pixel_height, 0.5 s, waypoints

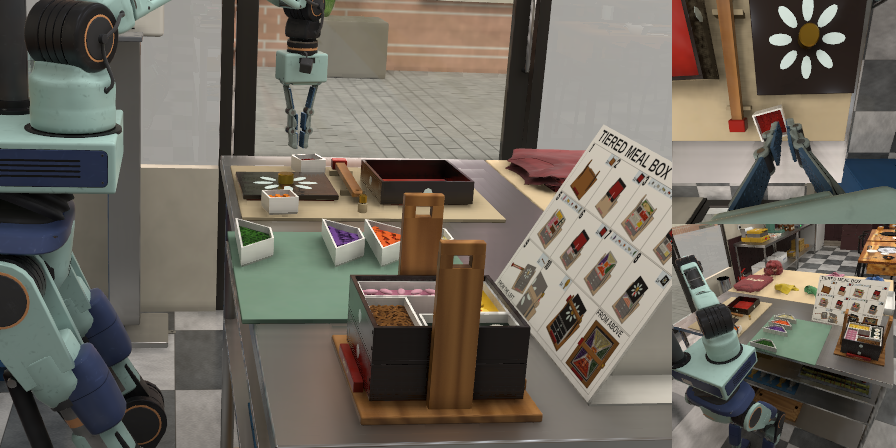R -55 495 2322, 0 100 0, -92 0 -40, 11. Base. Camera 578, 1 28 96, 100 -5 0

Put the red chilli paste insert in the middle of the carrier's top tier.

R297151055501499499500
